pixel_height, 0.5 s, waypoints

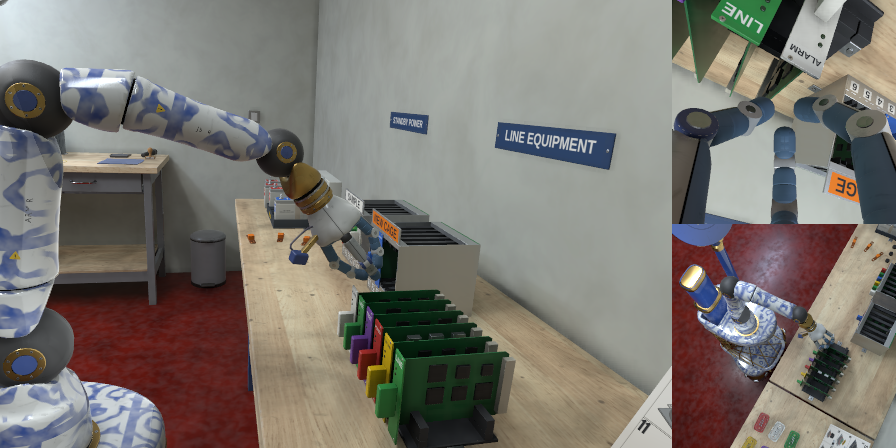R 73 274 774, 62 77 15, -23 -1 97, 18, tips 0 -17 147, 15 9 147, -14 9 146. Base. Camera 432, 1 25 97, 100 -5 0

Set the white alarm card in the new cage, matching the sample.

R390288120502500497501t500499501i500500500m500500500 B500500500
